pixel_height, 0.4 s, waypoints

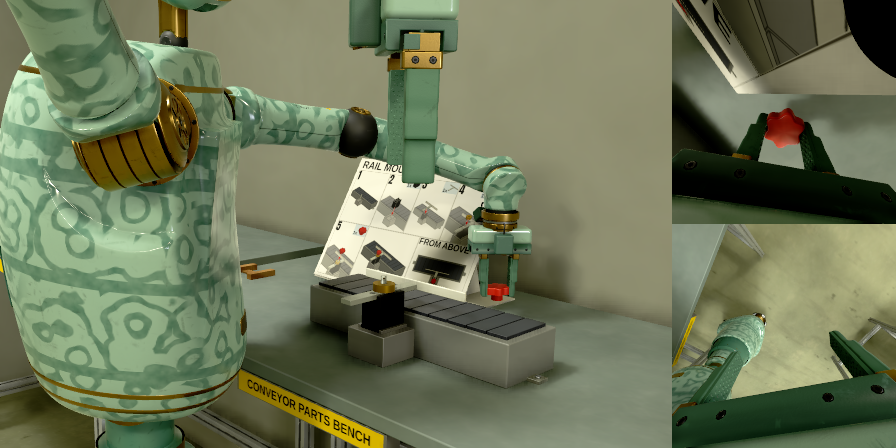R 54 52 568, 0 100 0, 2 0 -100, 110. L 313 383 1437, 1 100 -1, 100 -1 2, 40. Base. Camera 442, 0 18 98, 100 -2 0

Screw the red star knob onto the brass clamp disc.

R407155390500500500500 L481259125499431502490 B500500500
